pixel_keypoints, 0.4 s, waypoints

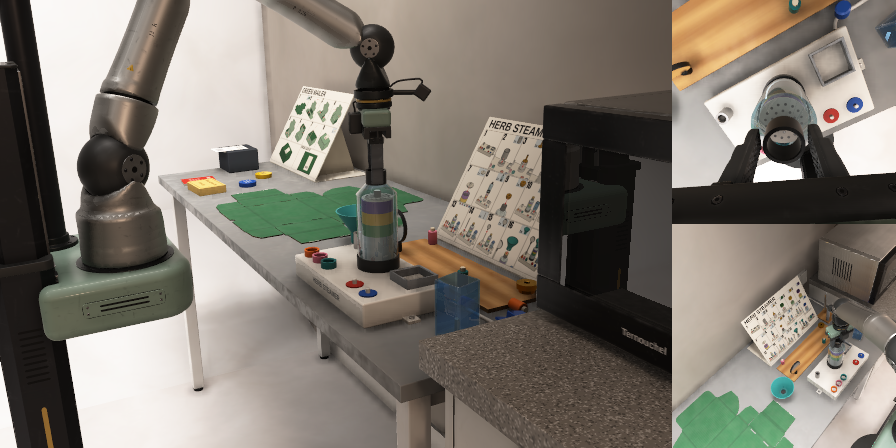R 72 -90 1273, 4 96 28, 4 28 -96, 46. Base. Camera 491, -4 -96 -28

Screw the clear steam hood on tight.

R537325500529419499548429501 B500499500
